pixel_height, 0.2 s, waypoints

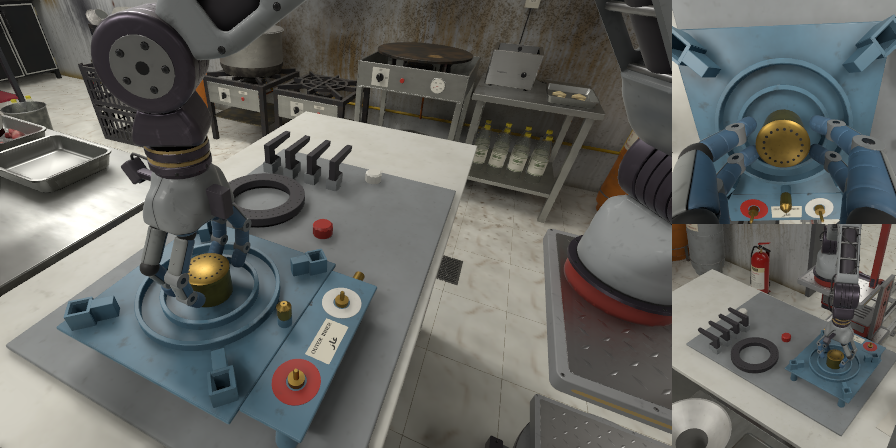R -151 321 324, -1 100 0, 42 0 91, 58, tips 19 -38 146, 18 36 146, -18 37 146, -18 -37 146. Base. Camera 417, 3 59 80, 100 -4 0

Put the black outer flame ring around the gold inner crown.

R206270097500500500505t500498500i500503500m500503500r500497500 B500500500
